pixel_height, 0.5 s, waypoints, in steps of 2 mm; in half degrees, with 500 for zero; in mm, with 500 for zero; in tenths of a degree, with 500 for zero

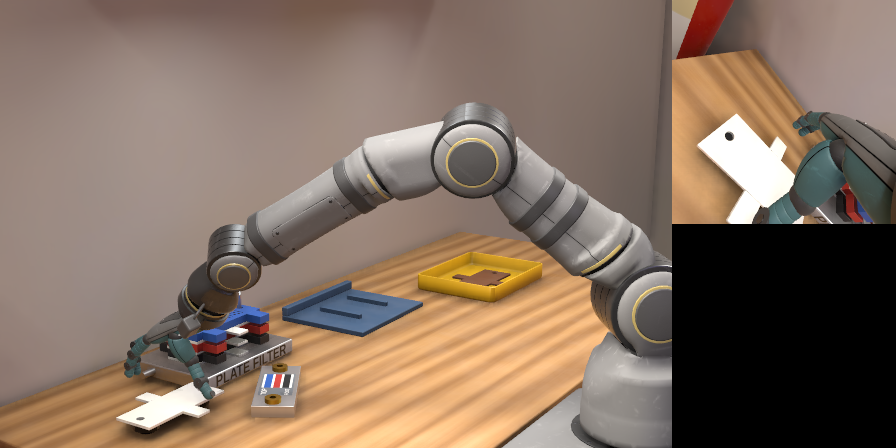R -214 494 1248, 1 100 5, -83 -2 55, 81, tips 13 -26 93, 18 105 94, 4 106 95. Base. Camera 1337, 0 22 98, 100 0 0

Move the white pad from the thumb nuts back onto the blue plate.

R170397414t499499501i500500500m500500499
